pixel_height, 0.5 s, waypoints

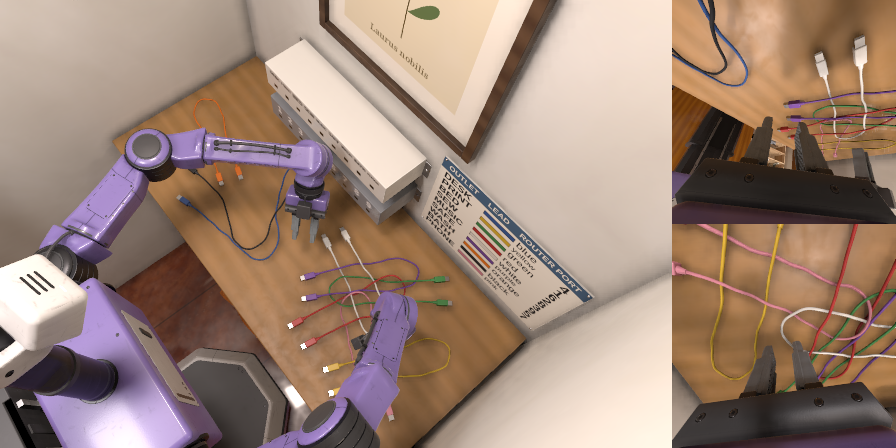R 144 1158 242, 8 99 7, -68 0 73, 26. L -65 1099 458, -10 86 -49, 98 0 -20, 33. Base. Camera 1220, 1 91 40, 100 -1 0

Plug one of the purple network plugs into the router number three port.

R390327062 L309251102499572500500 B500500500
